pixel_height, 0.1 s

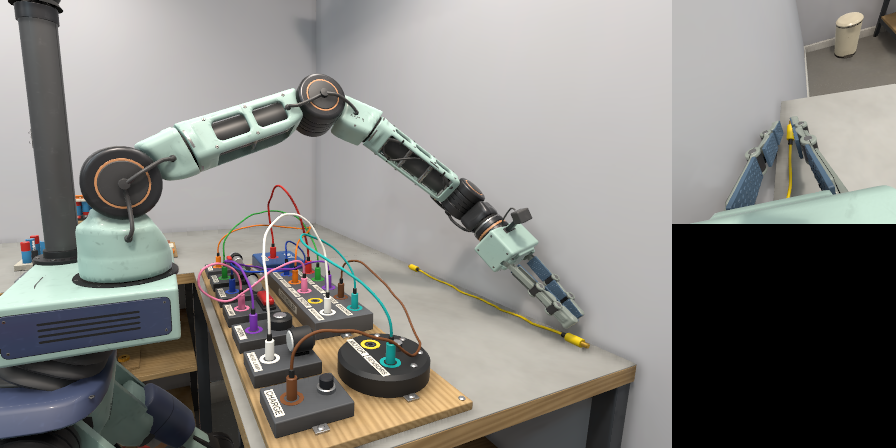R 409 266 658, 52 64 -57, -79 11 -60, 25. Base. Camera 309, 0 17 99, 100 -1 0

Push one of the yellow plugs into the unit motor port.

R568308047500500500501
